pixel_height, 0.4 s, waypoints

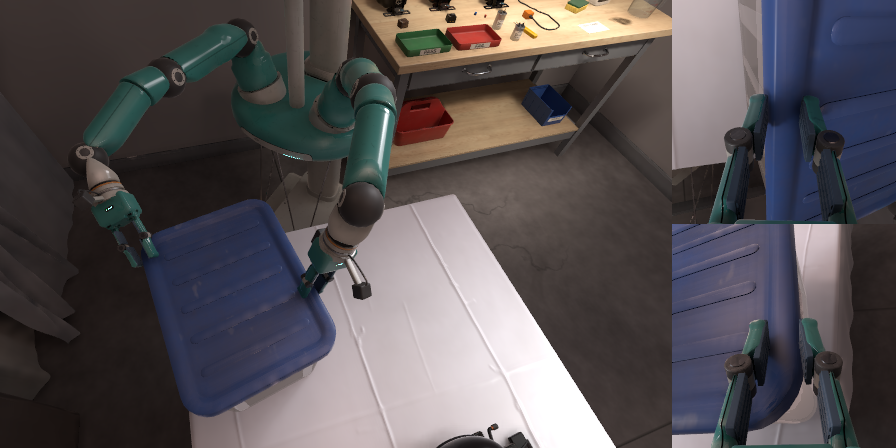R -357 669 366, 54 40 -74, -84 30 -46, 23. L -9 670 306, -33 92 -20, -81 -38 -44, 24. Camera 934, 5 82 57, 100 -6 0

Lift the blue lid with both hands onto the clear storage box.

R144257253500500501522 L311288253500500501521
